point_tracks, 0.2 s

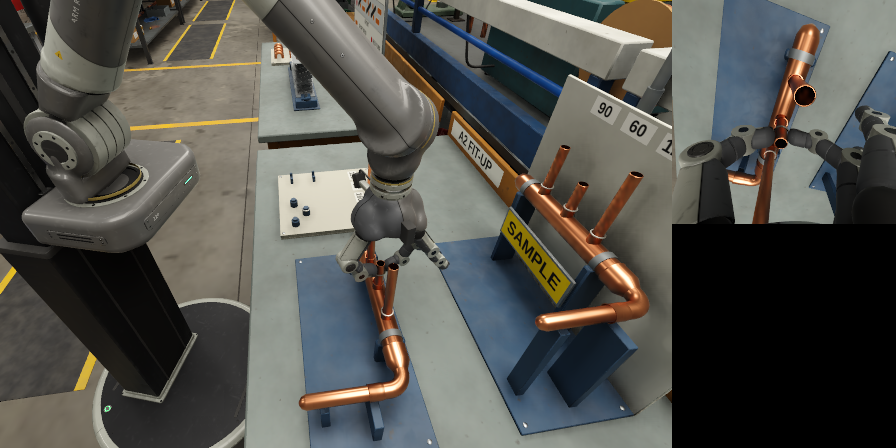R 80 81 622, 1 75 66, 92 -27 29, 14, tips 0 -23 158, 30 100 173, 0 14 160, -30 109 170. Camera 587, -1 -75 -66
0: (386.1, 216.9, 0.543)
1: (371.9, 271.5, 0.618)
2: (388.7, 265.7, 0.627)
3: (0.000, -0.023, 0.158)
4: (0.030, 0.100, 0.173)
5: (0.000, 0.014, 0.160)
6: (-0.030, 0.109, 0.170)

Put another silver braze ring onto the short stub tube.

0: (384.9, 224.5, 0.554)
1: (374.5, 276.1, 0.630)
2: (384.3, 272.6, 0.636)
3: (0.000, -0.019, 0.156)
4: (0.030, 0.100, 0.174)
5: (0.000, 0.008, 0.157)
6: (-0.030, 0.111, 0.169)
